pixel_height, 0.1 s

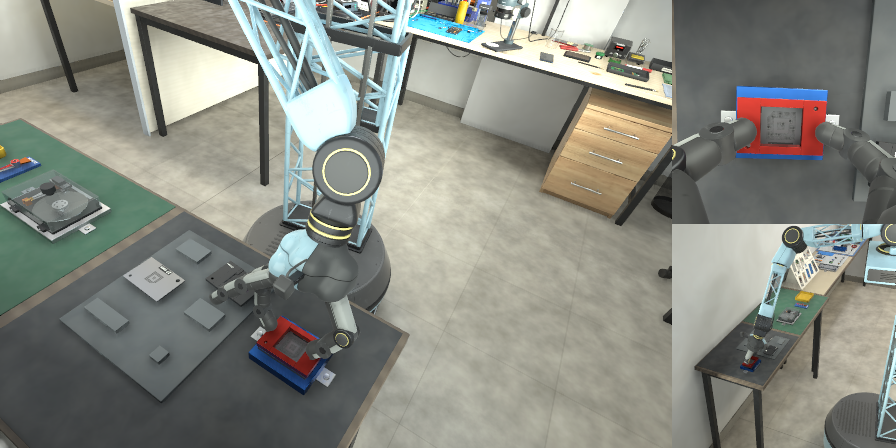R -8 521 338, -19 94 -26, -85 -3 53, 56, tips 0 -38 166, 30 124 157, 0 41 170, -30 125 156. Camera 572, 7 65 75, 99 -11 0

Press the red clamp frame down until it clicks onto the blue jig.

R291341036500500501515t500488504i500500500m500501501r500499501
